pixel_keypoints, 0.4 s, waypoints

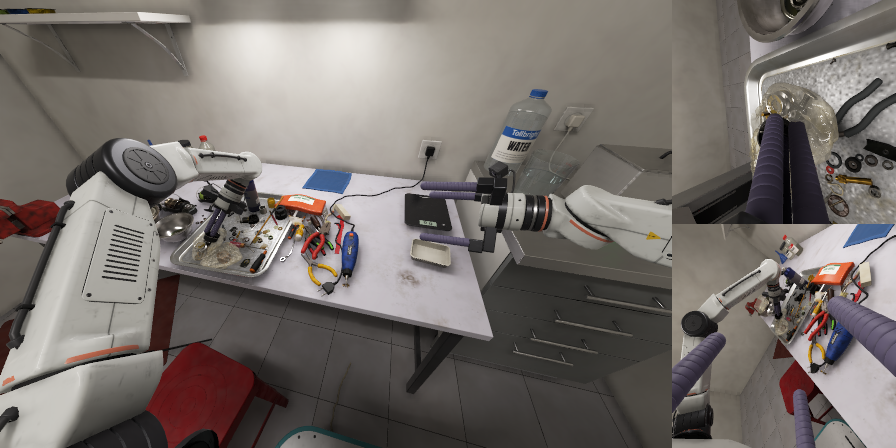R 200 -38 481, -85 -11 51, 50 -46 73, 116. L -417 26 750, -49 87 6, 2 -6 100, 9. Camera 1313, 0 -76 -65

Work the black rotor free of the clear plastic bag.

R659479502 L392463501377509494374511507
